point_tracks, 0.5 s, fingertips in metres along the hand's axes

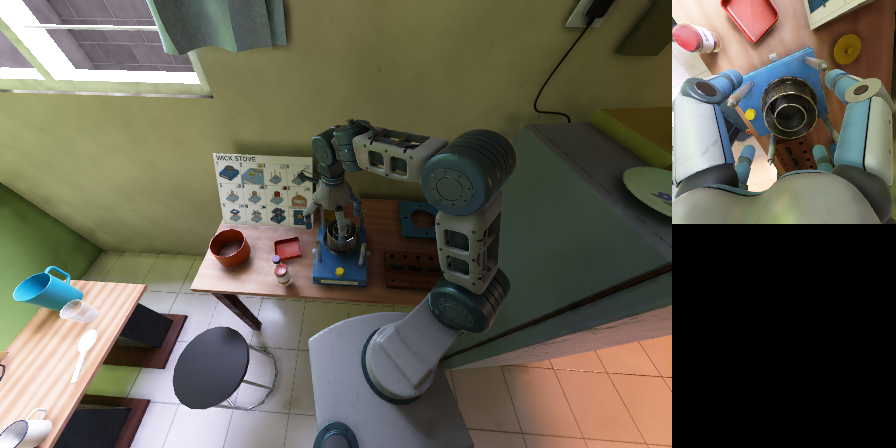R -8 -18 725, 0 61 79, 94 -26 20, 140, tips 0 -80 157, 79 0 158, 0 79 157, -79 0 158. Base. Head -11 52. Camera 770, 0 -61 -79
0: (332.0, 189.8, 0.630)
1: (307.7, 224.1, 0.709)
2: (355.9, 210.9, 0.741)
3 thumb: (0.000, -0.080, 0.157)
4 index: (0.079, 0.000, 0.158)
5 middle: (0.000, 0.079, 0.157)
6 ring: (-0.079, 0.000, 0.158)
base: (0.000, 0.000, 0.000)
head: (-0.192, 0.913)

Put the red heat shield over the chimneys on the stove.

0: (286.5, 190.0, 0.629)
1: (267.2, 224.6, 0.707)
2: (317.4, 210.9, 0.741)
5 middle: (0.000, 0.080, 0.157)
6 ring: (-0.080, 0.000, 0.158)
head: (-0.190, 0.912)
